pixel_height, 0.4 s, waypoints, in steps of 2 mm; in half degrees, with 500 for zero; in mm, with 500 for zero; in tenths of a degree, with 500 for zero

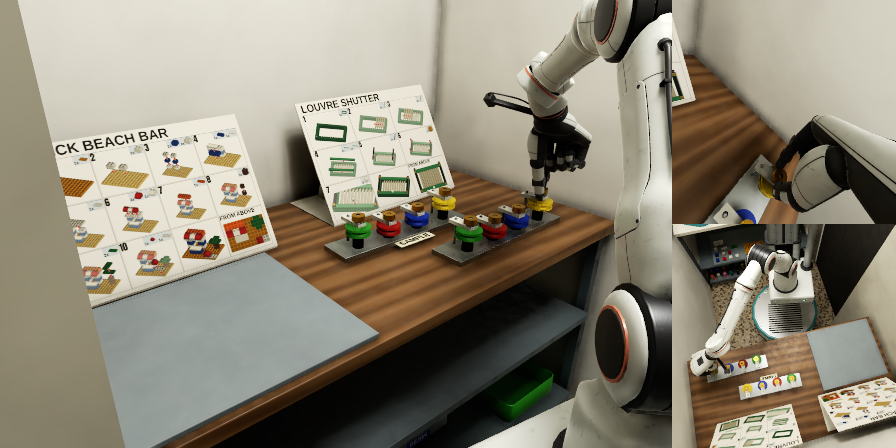R 466 413 1120, 1 100 1, 66 -2 75, 9, tips 16 44 178, 28 85 179, 9 63 98, -14 60 88, -31 57 80. Base. Camera 1330, 0 41 91, 100 1 0

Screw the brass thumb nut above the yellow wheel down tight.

R541184458500500500503t507496500i494505500m500500500r500500500l501500500 B500500500
